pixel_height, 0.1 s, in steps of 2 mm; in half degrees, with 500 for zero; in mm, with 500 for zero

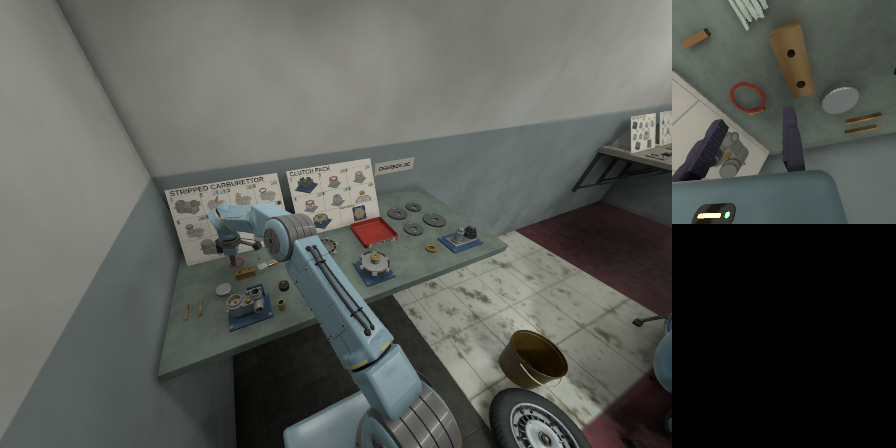R -375 603 578, -12 99 -3, 24 0 -97, 68. Camera 1467, 0 60 80, 100 0 0

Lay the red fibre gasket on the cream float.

R235262420500483502500
